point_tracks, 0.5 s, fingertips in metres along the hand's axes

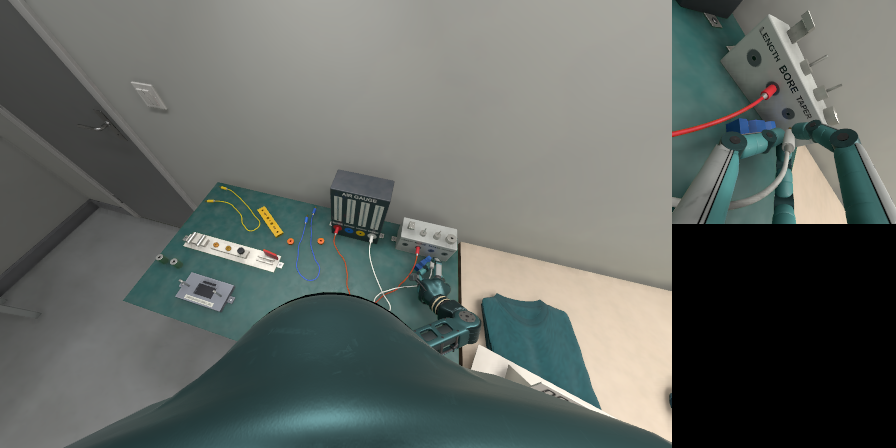R 340 145 795, 27 -59 76, 87 -18 -45, 5, tips 0 -7 149, 17 10 150, -6 3 148. Base. Camera 1610, 0 -55 -83
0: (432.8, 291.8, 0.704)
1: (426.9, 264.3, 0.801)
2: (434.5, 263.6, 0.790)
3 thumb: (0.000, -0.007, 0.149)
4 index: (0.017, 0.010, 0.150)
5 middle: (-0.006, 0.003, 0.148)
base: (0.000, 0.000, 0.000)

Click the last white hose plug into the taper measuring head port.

0: (432.2, 292.2, 0.708)
1: (427.2, 264.8, 0.804)
2: (433.2, 264.2, 0.795)
3 thumb: (0.000, 0.005, 0.142)
4 index: (-0.001, 0.000, 0.140)
5 middle: (0.010, -0.006, 0.138)
